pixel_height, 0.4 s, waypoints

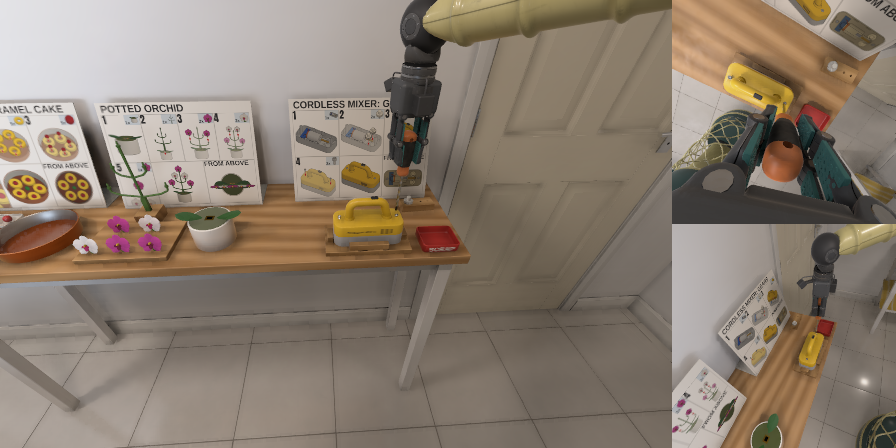R 152 265 599, -1 100 0, 97 1 23, 30. Camera 514, 0 61 79, 100 0 0

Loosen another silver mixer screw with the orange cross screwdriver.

R405152249499609500491
